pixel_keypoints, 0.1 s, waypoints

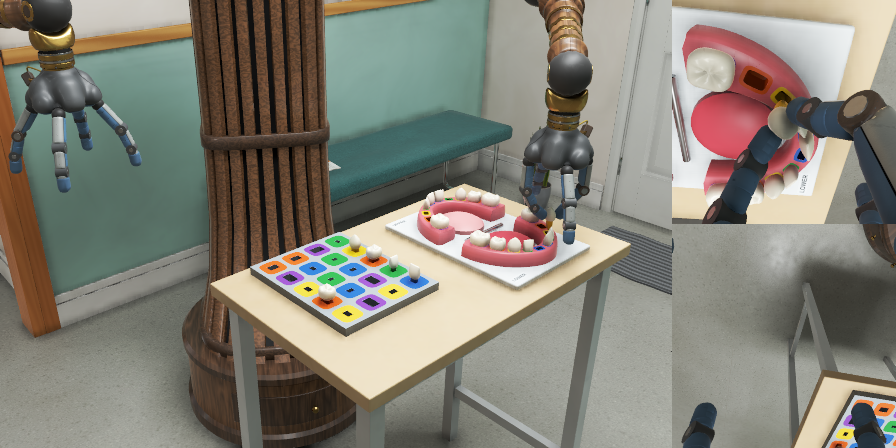R -495 -119 1326, 2 90 43, 99 -7 11, 195, tips 0 -110 179, 109 0 179, 0 109 179, -109 0 179. L 438 -26 1417, 1 90 44, 100 -2 1, 14, tips 0 16 179, 116 0 177, 0 -17 178, -115 0 177. Base. Camera 689, -2 -90 -43

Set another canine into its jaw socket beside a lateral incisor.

R230314500183411500299400500 L718421511716501510706502510t500490495i500500500m500515492r500500500 B500500500
